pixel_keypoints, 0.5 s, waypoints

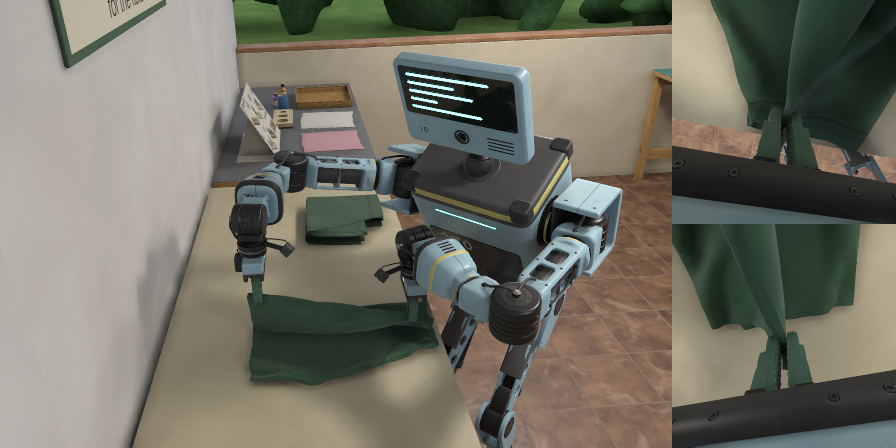R -189 173 1432, 3 89 46, 7 45 -89, 9. L 192 227 1485, 3 89 46, -6 -45 89, 8. Base. Camera 1764, -3 -89 -46

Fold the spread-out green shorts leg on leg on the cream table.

R417540501422601498421607503 L576572500574626503576639498 B499499500
